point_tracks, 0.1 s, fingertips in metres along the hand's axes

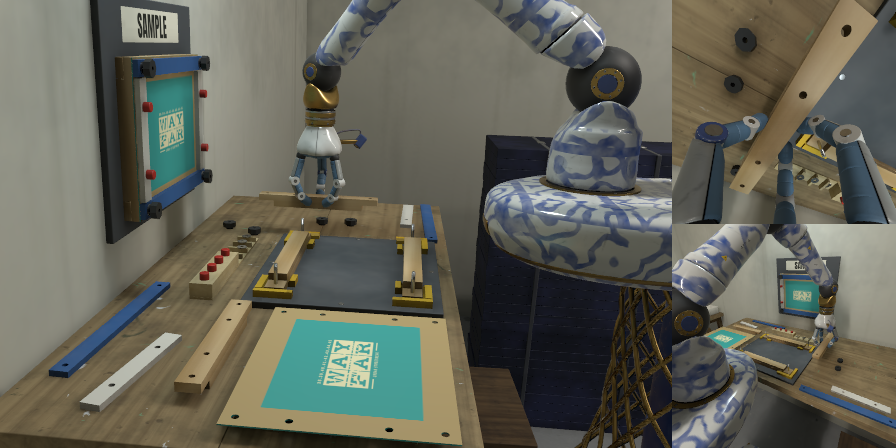R -37 -51 1327, -4 96 27, -12 27 -96, 32, tips 0 -29 147, 18 12 145, -17 12 145. Base. Camera 384, 3 -96 -27
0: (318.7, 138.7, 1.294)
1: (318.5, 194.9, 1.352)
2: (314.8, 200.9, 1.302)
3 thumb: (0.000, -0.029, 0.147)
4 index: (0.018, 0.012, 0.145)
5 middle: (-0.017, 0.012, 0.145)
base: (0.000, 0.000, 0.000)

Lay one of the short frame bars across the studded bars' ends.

0: (334.0, 134.9, 1.253)
1: (333.5, 193.6, 1.305)
2: (331.3, 198.2, 1.270)
3 thumb: (0.000, -0.020, 0.143)
4 index: (0.017, 0.005, 0.143)
5 middle: (-0.016, 0.004, 0.143)
